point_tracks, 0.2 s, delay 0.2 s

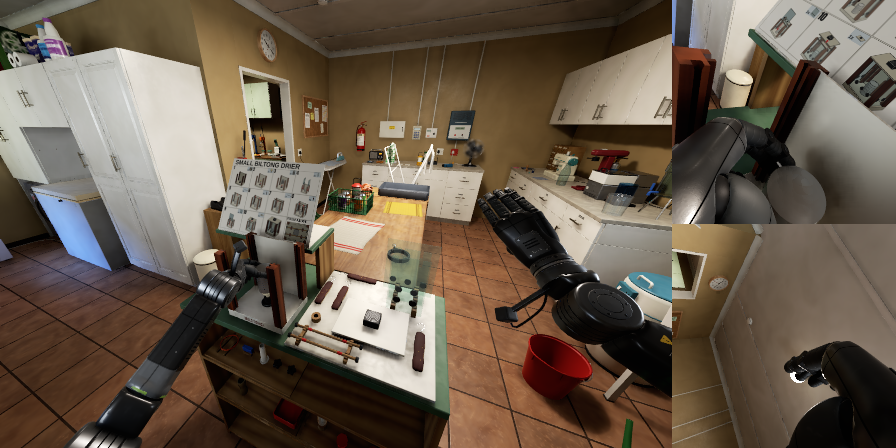R 367 -6 500, 37 -32 87, -62 -78 -2, 96, tips 15 -12 123, 21 106 124, 4 106 125, -13 107 122, -28 104 102. L -243 152 738, 53 23 82, 78 26 -57, 50, tips 15 -10 125, 24 -75 125, 6 -75 125, -10 -43 55, -22 -42 51. Base. Head 12 24. Camera 606, 0 -91 -41
0: (518.3, 241.3, 0.395)
1: (515.2, 240.7, 0.501)
2: (483.6, 200.0, 0.498)
3: (0.015, -0.012, 0.123)
4: (0.021, 0.106, 0.124)
5: (0.004, 0.106, 0.125)
6: (-0.013, 0.107, 0.122)
7: (-0.028, 0.104, 0.102)
10: (227.5, 266.7, 0.639)
11: (267.5, 273.3, 0.717)
12: (254.9, 265.2, 0.758)
13: (0.015, -0.010, 0.125)
14: (0.024, -0.075, 0.125)
15: (0.006, -0.075, 0.125)
16: (-0.010, -0.043, 0.055)
17: (-0.022, -0.042, 0.051)
base: (0.000, 0.000, 0.000)
head: (0.214, 0.416)

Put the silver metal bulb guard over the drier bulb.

0: (518.2, 241.3, 0.394)
1: (515.1, 240.7, 0.501)
2: (483.6, 200.0, 0.498)
10: (231.0, 281.0, 0.660)
11: (268.1, 285.3, 0.743)
12: (258.3, 278.5, 0.775)
13: (0.016, -0.029, 0.123)
14: (0.023, -0.067, 0.124)
15: (0.006, -0.065, 0.122)
16: (-0.010, -0.042, 0.056)
